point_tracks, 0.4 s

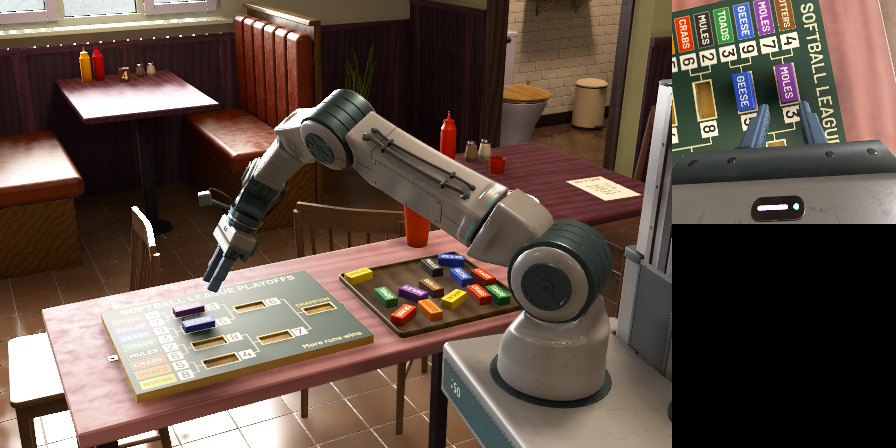R -241 110 1552, -47 87 15, -34 -33 88, 34. Base. Camera 748, -1 -93 -37
0: (238.9, 226.1, 1.534)
1: (213.8, 285.4, 1.528)
2: (208.2, 274.4, 1.576)
base: (0.000, 0.000, 0.000)

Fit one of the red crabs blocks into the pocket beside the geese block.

0: (288.0, 218.1, 1.538)
1: (262.9, 276.4, 1.545)
2: (262.5, 265.5, 1.596)
